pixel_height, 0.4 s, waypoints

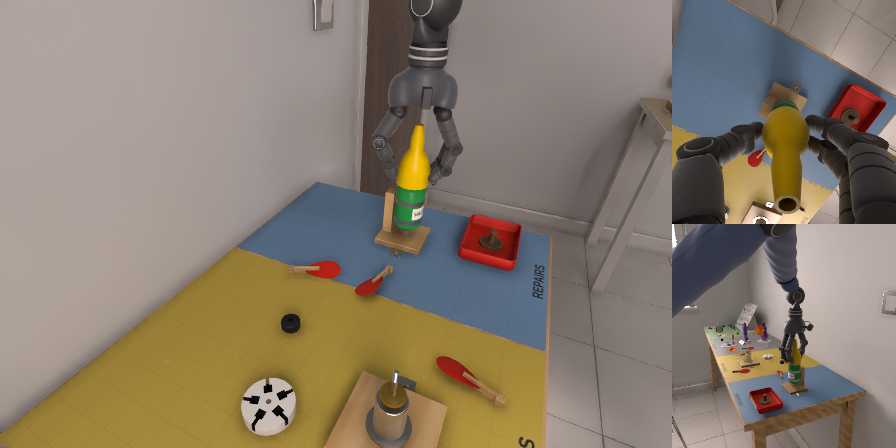R 143 283 636, 0 100 0, 100 0 -6, 50, tips 0 -36 176, 15 36 178, -15 36 178. Base. Camera 436, 0 54 84, 100 -1 0

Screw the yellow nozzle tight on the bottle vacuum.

R412168152500591501485t500528490i500478494m500478494 B500500500
